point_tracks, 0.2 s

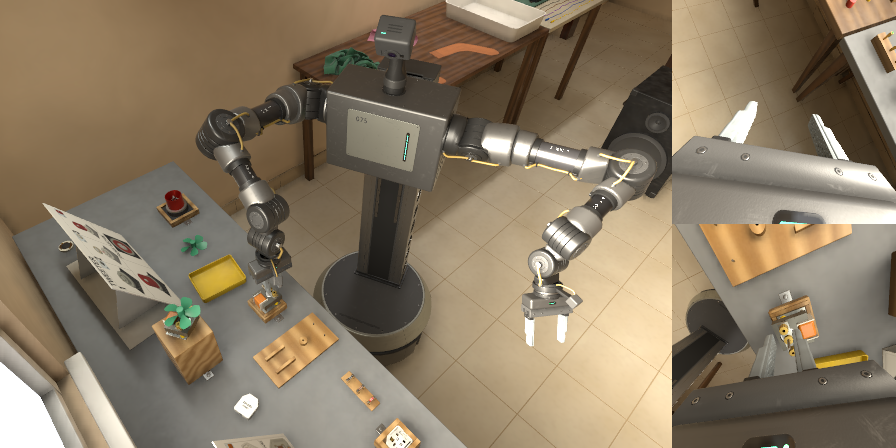R -181 178 1326, -2 68 73, -83 41 -39, 24. L 538 294 1181, 7 97 22, -99 9 -10, 73. Base. Camera 1216, 1 -68 -73
0: (268.4, 258.7, 1.238)
1: (278.8, 281.2, 1.335)
2: (265.4, 288.2, 1.317)
10: (546.2, 293.6, 1.155)
11: (527.4, 339.6, 1.177)
12: (561.7, 335.5, 1.186)
base: (0.000, 0.000, 0.000)

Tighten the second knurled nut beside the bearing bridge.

0: (268.9, 262.6, 1.250)
1: (276.4, 282.4, 1.352)
2: (268.9, 293.9, 1.324)
10: (546.3, 293.6, 1.155)
11: (527.5, 339.7, 1.176)
12: (561.8, 335.6, 1.185)
